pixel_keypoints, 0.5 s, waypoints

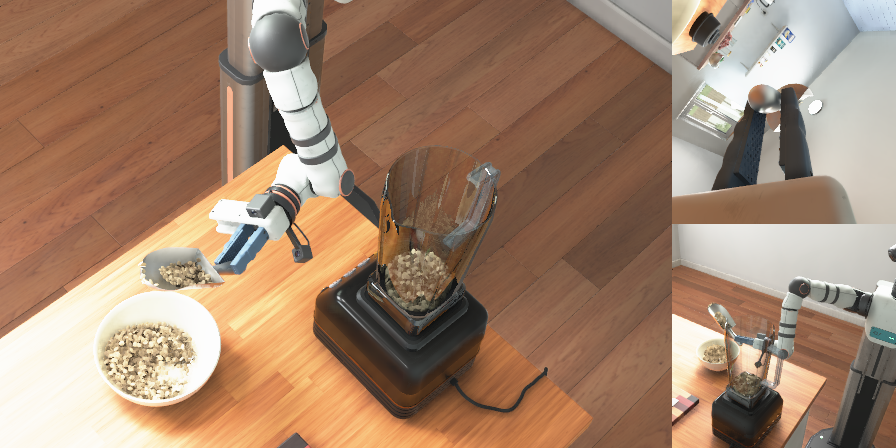R -154 62 1684, -47 68 -56, 82 10 -56, 21. Camera 1661, 8 -57 -82

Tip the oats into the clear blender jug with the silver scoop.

R460447478418534481427537487
